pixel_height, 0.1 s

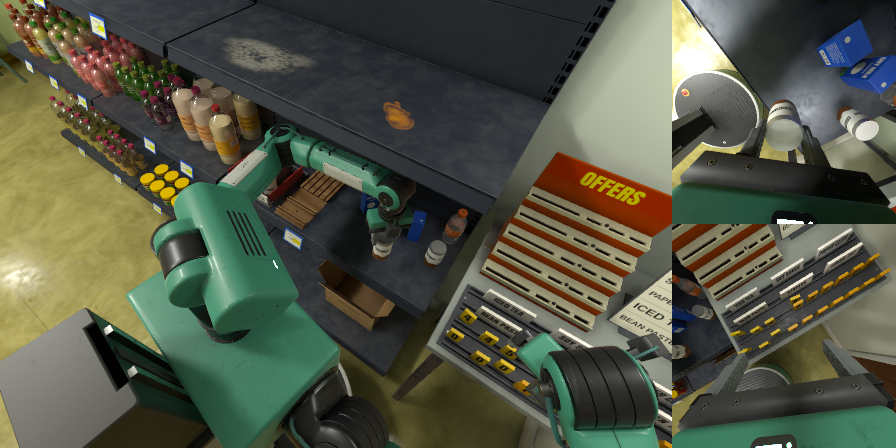R 341 545 108, 35 91 23, 54 0 -84, 110. L 149 758 505, 1 100 0, 99 -1 17, 48. Base. Camera 916, 1 81 59, 100 -2 0

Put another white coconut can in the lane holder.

R546374371 L370221186500500500496 B500500500
